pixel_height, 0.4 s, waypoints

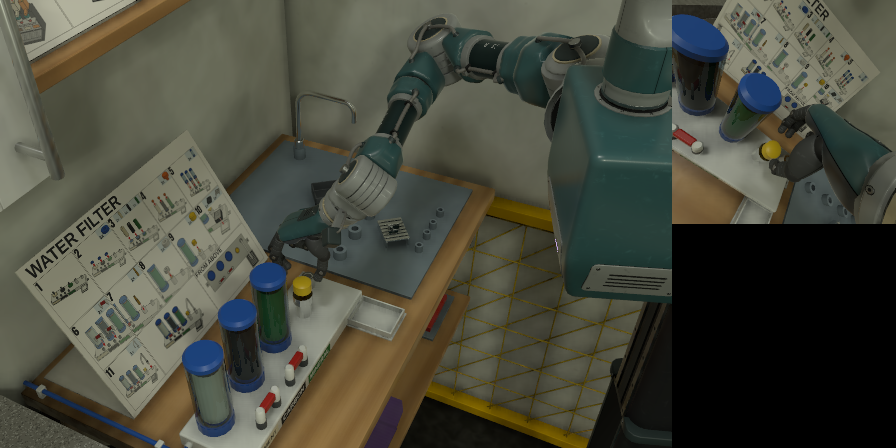R -72 829 879, -2 100 0, -94 -2 34, 44, tips 16 17 124, 24 76 125, 6 77 125, -10 40 66, -22 39 60. Base. Camera 962, -1 64 77, 100 2 0

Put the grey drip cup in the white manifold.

R302260139500497500487t499505500i500491500m500490500l500500500 B500500500
